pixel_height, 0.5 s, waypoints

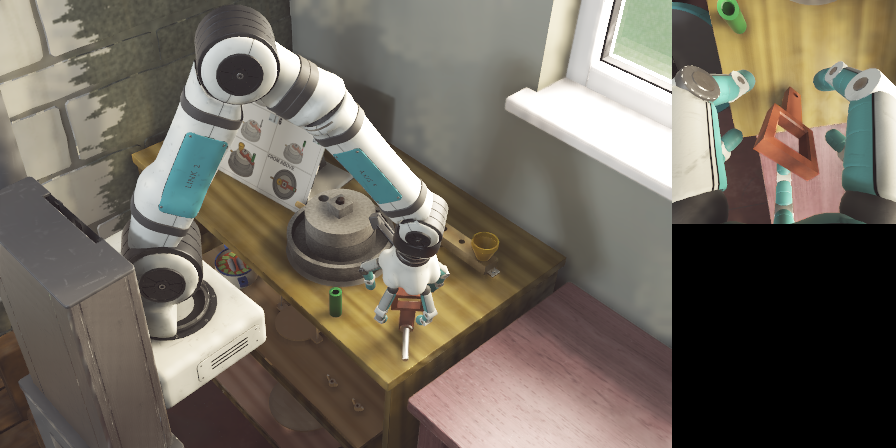R 115 1074 1045, -7 95 29, 94 15 -29, 97, tips 0 -56 147, 54 -17 147, 33 46 147, -34 46 147, -54 -18 147. Base. Camera 1199, 0 66 76, 100 0 0

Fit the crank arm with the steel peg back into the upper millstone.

R407288141471563505501t500500500i500500500m500500500r500500500l500500500
